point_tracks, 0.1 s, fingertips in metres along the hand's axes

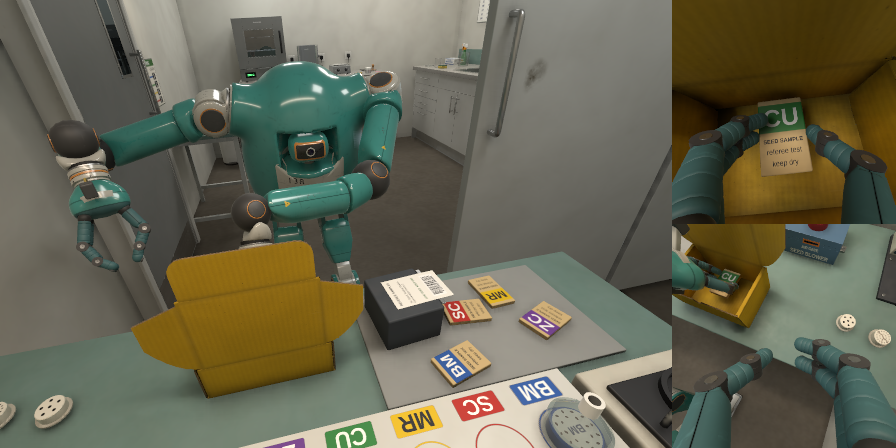R -389 64 577, 38 93 1, -80 33 -50, 23, tips 0 -21 145, 12 19 147, -12 19 147. L -121 210 563, 15 99 -8, -99 15 2, 46, tips 0 33 146, 12 -25 146, -12 -35 146. Base. Camera 504, -5 -86 -51
0: (97.7, 197.1, 0.576)
1: (136.0, 253.3, 0.588)
2: (109.1, 262.4, 0.566)
3 thumb: (0.000, -0.021, 0.145)
4 index: (0.012, 0.019, 0.147)
5 middle: (-0.012, 0.019, 0.147)
10: (258.5, 273.3, 0.573)
11: (249.0, 343.0, 0.564)
12: (285.5, 337.6, 0.562)
13 thumb: (0.000, 0.033, 0.146)
14 index: (0.012, -0.025, 0.146)
15 middle: (-0.012, -0.035, 0.146)
base: (0.000, 0.000, 0.000)

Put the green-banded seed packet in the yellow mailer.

0: (97.9, 197.4, 0.577)
1: (136.3, 253.5, 0.588)
2: (109.0, 262.7, 0.566)
4 index: (0.012, 0.020, 0.147)
5 middle: (-0.012, 0.020, 0.147)
10: (260.0, 279.2, 0.580)
11: (254.8, 347.5, 0.571)
12: (282.6, 343.4, 0.570)
13 thumb: (0.000, 0.029, 0.145)
14 index: (0.012, -0.024, 0.146)
15 middle: (-0.012, -0.030, 0.146)
